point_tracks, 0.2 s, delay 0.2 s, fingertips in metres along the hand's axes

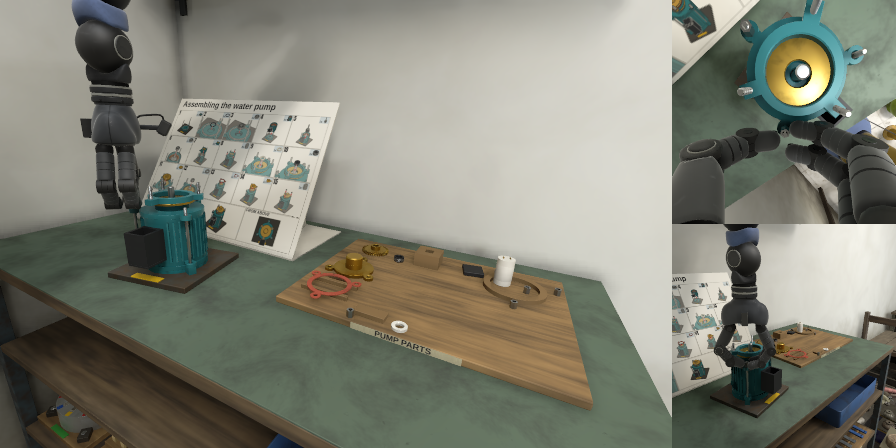R -383 -34 620, -4 95 30, 36 30 -89, 8, tips 0 -16 159, 15 16 160, -15 13 159. Base. Camera 303, 4 -95 -30
0: (117.7, 138.0, 0.584)
1: (129.0, 203.0, 0.632)
2: (126.2, 206.7, 0.608)
3 thumb: (0.000, -0.016, 0.159)
4 index: (0.015, 0.016, 0.160)
5 middle: (-0.015, 0.013, 0.159)
base: (0.000, 0.000, 0.000)

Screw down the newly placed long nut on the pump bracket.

0: (118.0, 139.1, 0.583)
1: (128.0, 204.6, 0.628)
2: (127.6, 207.3, 0.611)
3 thumb: (0.000, -0.012, 0.157)
4 index: (0.015, 0.012, 0.159)
5 middle: (-0.015, 0.009, 0.159)
